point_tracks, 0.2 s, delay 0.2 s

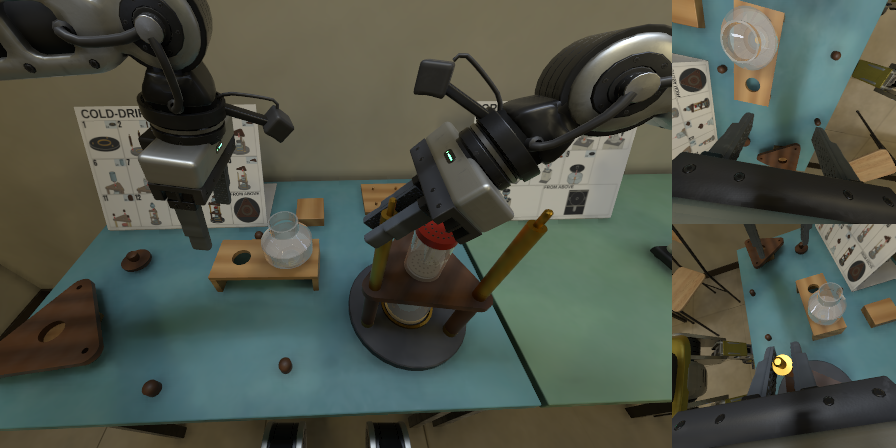R 47 5 292, -67 50 55, 4 -72 70, 18. L -163 -10 332, -17 68 71, 1 72 -69, 74. Base. Head 0 46. Camera 495, 0 -69 -72
0: (476.7, 161.9, 0.226)
1: (377.0, 239.7, 0.279)
2: (374.6, 215.7, 0.305)
10: (190.4, 129.6, 0.247)
11: (198.5, 243.0, 0.299)
12: (222.6, 192.9, 0.365)
base: (0.000, 0.000, 0.000)
head: (0.000, 0.803)

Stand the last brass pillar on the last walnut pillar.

0: (476.3, 162.9, 0.227)
1: (377.6, 247.3, 0.272)
2: (373.9, 210.7, 0.313)
10: (190.3, 129.9, 0.247)
11: (198.4, 243.2, 0.299)
12: (222.5, 193.0, 0.365)
head: (0.000, 0.804)
